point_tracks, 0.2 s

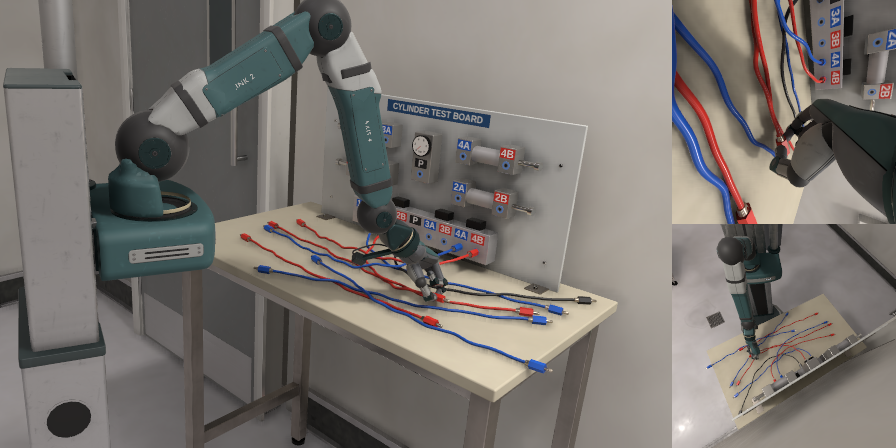R 210 155 1278, 41 91 -7, 53 -18 83, 3, tips 18 35 106, 18 60 107, 7 44 63. Base. Camera 1396, 5 -95 -31
0: (413.7, 245.6, 1.286)
1: (436.2, 301.1, 1.268)
2: (440.5, 298.0, 1.287)
3: (0.018, 0.035, 0.106)
4: (0.018, 0.060, 0.107)
5: (0.007, 0.044, 0.063)
base: (0.000, 0.000, 0.000)

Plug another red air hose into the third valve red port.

0: (412.2, 243.0, 1.287)
1: (434.8, 298.2, 1.271)
2: (438.7, 295.5, 1.287)
3: (0.019, 0.045, 0.100)
4: (0.020, 0.050, 0.102)
5: (0.007, 0.045, 0.063)
